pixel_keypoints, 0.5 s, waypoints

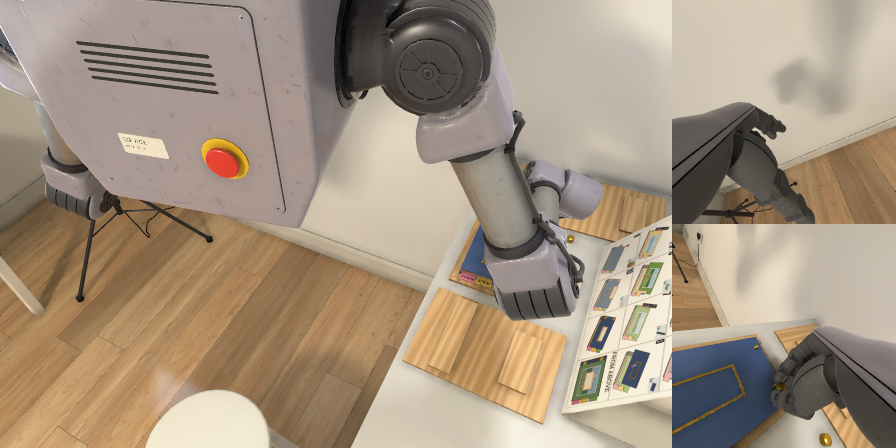R 410 11 1110, 4 69 72, -10 -71 69, 8, tips 15 34 124, 21 57 125, 5 57 125, -12 43 56, -28 40 51. L -336 -247 1257, 5 68 73, -28 71 -65, 96, tips 15 12 123, 26 -105 124, 5 -106 125, -16 -106 122, -40 -102 103. Base. Camera 1619, -5 -69 -73

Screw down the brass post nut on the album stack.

R697445501681508507686501497t502515495i499493498m500493497r500500500l500500500 L353288500 B500500500
